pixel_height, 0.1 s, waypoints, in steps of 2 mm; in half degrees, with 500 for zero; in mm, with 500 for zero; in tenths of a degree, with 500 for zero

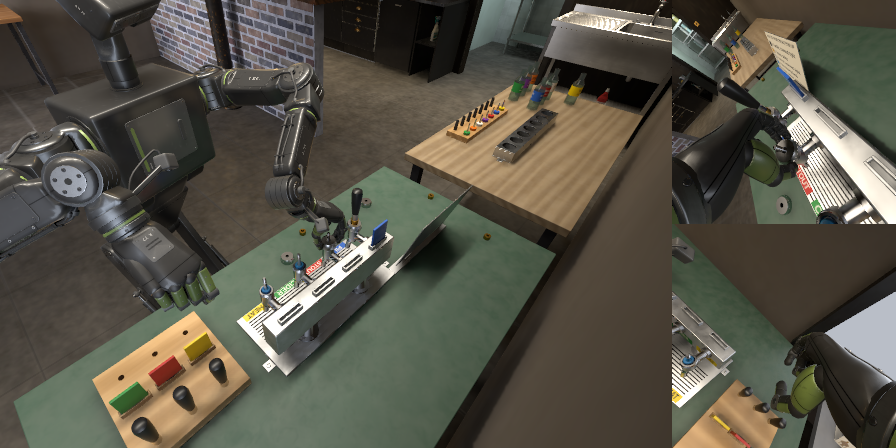R -212 453 310, 1 100 0, 86 -1 -51, 15, tips 17 26 106, 17 68 108, 6 43 74, -10 41 66, -22 39 59. L 1 620 593, 0 100 0, -78 0 -62, 34, tips 15 -22 124, 24 -71 125, 6 -71 126, -10 -43 56, -22 -42 51. Base. Camera 1590, 2 69 73, 100 -3 0

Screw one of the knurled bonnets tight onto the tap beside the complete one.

R193293569500499500500t501500501i500500500m500500499r500500500l500500500 L328240486500532500485t503483496i499509498m500509497r500501500l501501501 B500500500
